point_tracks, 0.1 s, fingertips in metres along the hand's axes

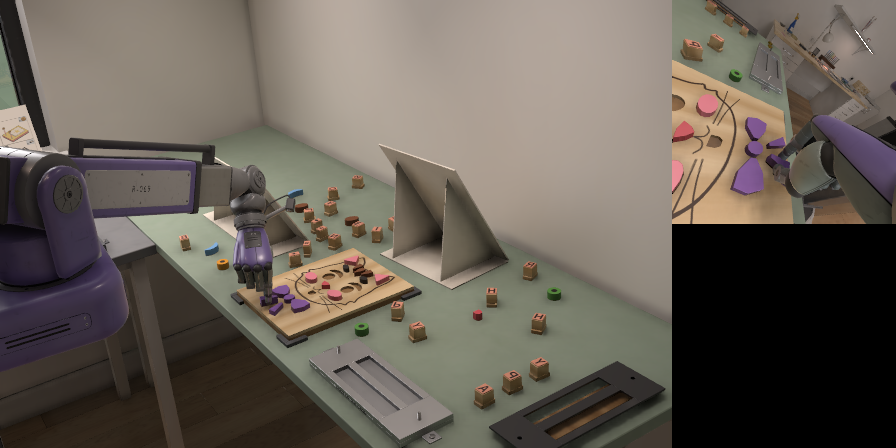R -138 142 1745, 10 92 38, 10 37 -92, 0, tips 15 42 121, 16 64 123, 7 32 70, -8 28 64, -17 31 56. Base. Camera 883, -9 -90 -42
0: (258.3, 239.1, 1.700)
1: (266.1, 291.4, 1.755)
2: (266.4, 295.9, 1.736)
3 thumb: (0.015, 0.042, 0.121)
4 index: (0.016, 0.064, 0.123)
5 middle: (0.007, 0.032, 0.070)
6 ring: (-0.008, 0.028, 0.064)
7 little: (-0.017, 0.031, 0.056)
base: (0.000, 0.000, 0.000)

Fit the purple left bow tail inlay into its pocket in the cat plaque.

0: (258.4, 241.0, 1.700)
1: (266.1, 293.0, 1.756)
2: (266.5, 297.5, 1.738)
3 thumb: (0.017, 0.053, 0.116)
4 index: (0.018, 0.053, 0.120)
5 middle: (0.007, 0.032, 0.069)
6 ring: (-0.009, 0.028, 0.062)
7 little: (-0.016, 0.031, 0.057)
